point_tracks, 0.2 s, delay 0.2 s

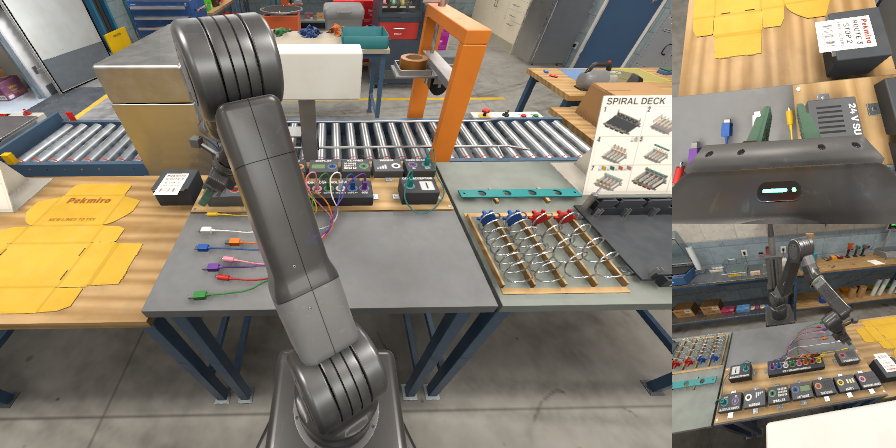R -368 -78 811, -64 55 53, 0 -70 72, 36. Base. Head 0 45. Camera 1452, 0 -71 -71
0: (223.4, 167.8, 0.747)
1: (201.6, 201.9, 0.791)
2: (207.9, 189.5, 0.831)
base: (0.000, 0.000, 0.000)
head: (0.001, 0.784)

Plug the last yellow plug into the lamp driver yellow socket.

0: (226.2, 177.3, 0.768)
1: (205.0, 210.1, 0.812)
2: (210.8, 197.4, 0.852)
